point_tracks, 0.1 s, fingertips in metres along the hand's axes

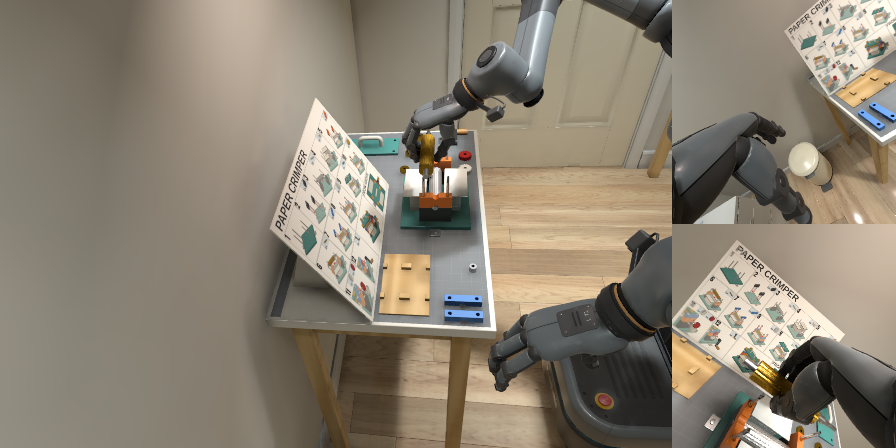R 190 -144 1002, 1 70 71, -99 -10 11, 24, tips 17 26 123, 25 67 124, 6 67 124, -14 67 121. L 278 183 642, 14 71 69, 99 -4 -16, 96, tips 17 13 122, 29 -106 123, 6 -107 125, -18 -107 121. Base. Camera 1609, -14 -71 -69
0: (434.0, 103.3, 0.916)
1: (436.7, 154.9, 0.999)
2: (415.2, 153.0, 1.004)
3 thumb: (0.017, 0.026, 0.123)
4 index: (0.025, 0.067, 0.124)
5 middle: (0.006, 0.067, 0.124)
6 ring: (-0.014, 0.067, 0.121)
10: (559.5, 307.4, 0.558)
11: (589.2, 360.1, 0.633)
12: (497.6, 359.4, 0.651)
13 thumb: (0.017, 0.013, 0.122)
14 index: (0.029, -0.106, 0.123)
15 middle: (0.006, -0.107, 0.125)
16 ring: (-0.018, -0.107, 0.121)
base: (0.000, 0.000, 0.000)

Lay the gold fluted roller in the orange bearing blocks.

0: (440.7, 98.7, 0.949)
1: (439.6, 148.5, 1.033)
2: (425.8, 147.4, 1.037)
3 thumb: (0.019, 0.044, 0.118)
4 index: (0.024, 0.056, 0.121)
5 middle: (0.006, 0.062, 0.122)
6 ring: (-0.014, 0.063, 0.120)
10: (559.7, 307.2, 0.559)
11: (589.4, 360.0, 0.633)
12: (497.9, 359.3, 0.651)
